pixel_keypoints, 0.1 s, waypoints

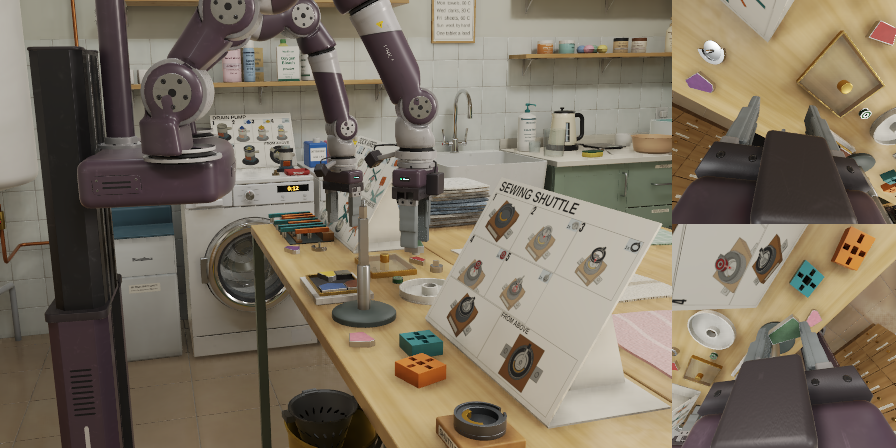R 137 23 1190, 1 98 20, -47 18 -87, 45. L 19 -12 1684, 2 98 20, 68 13 -72, 66. Base. Camera 461, -2 -98 -22

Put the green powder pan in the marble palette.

R575394565578485562570494570 L507417515520492516496484515 B501499499
